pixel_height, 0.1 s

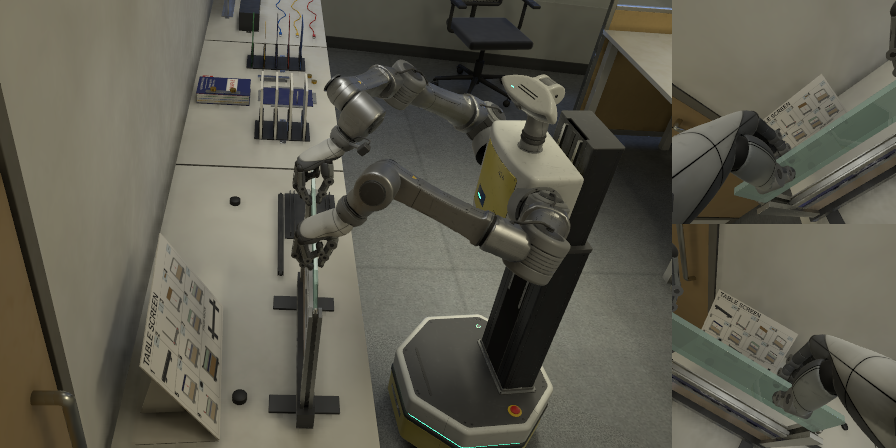R 29 901 1259, 5 99 -10, -100 4 -4, 3, tips 17 40 134, 25 59 135, 6 59 135, -11 46 60. L 40 902 1035, 4 100 2, 100 -4 5, 3, tips 17 -41 134, 26 -60 135, 8 -60 135, -11 -46 60. Base. Camera 1317, 6 61 79, 100 -9 0

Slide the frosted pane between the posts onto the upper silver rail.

R312201404500500500497t494518493i498491497m499491496r500499501 L314264405500500500497t500482493i498509497m499510495r500500500 B500500500
